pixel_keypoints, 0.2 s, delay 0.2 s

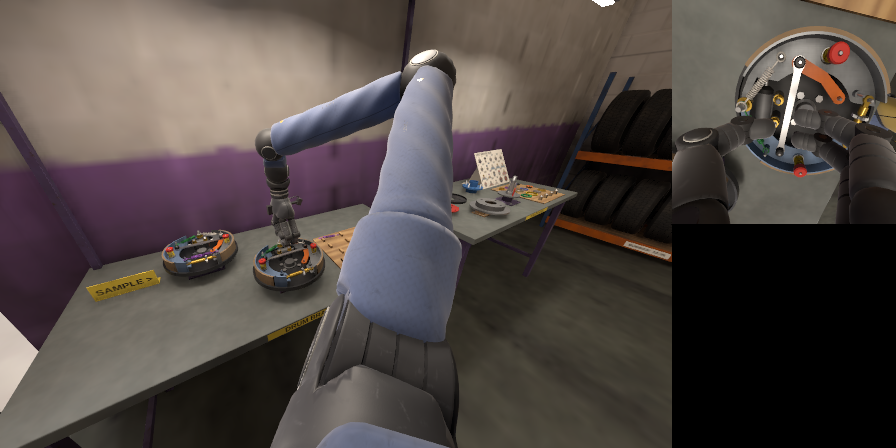R -192 64 842, -1 89 45, 61 36 -70, 20, tips 0 -22 158, 15 20 160, -15 20 160. Base. Head -76 27. Camera 578, 0 -89 -46

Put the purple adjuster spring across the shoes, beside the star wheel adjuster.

R467468606468506596471510607t500500500i500500500m500499500 B500500500
